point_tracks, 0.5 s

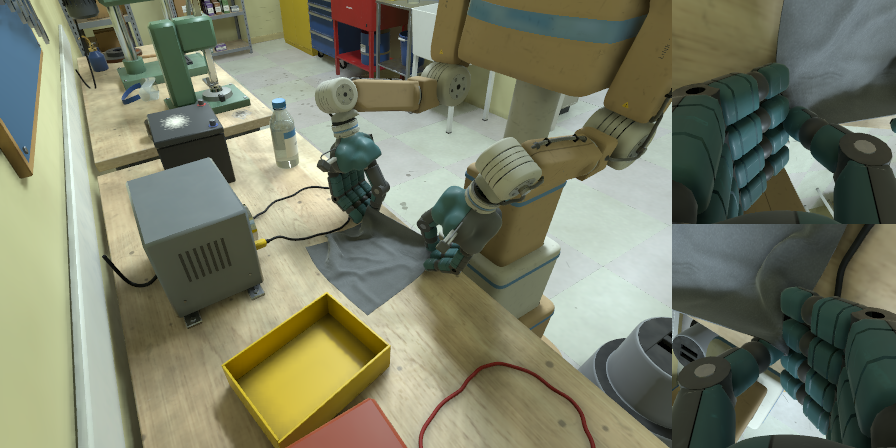R 79 -46 960, 30 88 37, -73 -4 69, 0, tips 0 -12 181, 43 8 184, 14 8 184, -14 8 184, -43 8 184. L 218 48 830, -17 50 85, -77 -61 20, 0, tips 0 13 181, 43 -6 184, 14 -6 184, -14 -6 184, -43 -6 184. Camera 1514, -6 -78 -63
0: (353.7, 157.7, 0.915)
1: (370.9, 204.2, 0.953)
2: (364.4, 204.1, 0.966)
3: (0.000, -0.012, 0.181)
4: (0.043, 0.008, 0.184)
5: (0.014, 0.008, 0.184)
6: (-0.014, 0.008, 0.184)
7: (-0.043, 0.008, 0.184)
10: (464.1, 216.6, 0.728)
11: (434.7, 242.9, 0.833)
12: (442.5, 248.8, 0.828)
13: (0.000, 0.013, 0.181)
14: (0.043, -0.006, 0.184)
15: (0.014, -0.006, 0.184)
16: (-0.014, -0.006, 0.184)
17: (-0.043, -0.006, 0.184)

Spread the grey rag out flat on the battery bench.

0: (354.3, 158.1, 0.917)
1: (371.5, 204.4, 0.955)
2: (365.1, 204.3, 0.969)
3: (0.000, -0.001, 0.177)
4: (0.043, 0.003, 0.183)
5: (0.014, 0.003, 0.183)
6: (-0.014, 0.003, 0.183)
7: (-0.043, 0.003, 0.183)
10: (465.0, 217.5, 0.730)
11: (435.5, 243.1, 0.835)
12: (443.2, 249.1, 0.831)
13: (0.000, 0.003, 0.177)
14: (0.043, -0.001, 0.182)
15: (0.014, -0.001, 0.182)
16: (-0.014, -0.001, 0.182)
17: (-0.043, -0.001, 0.182)
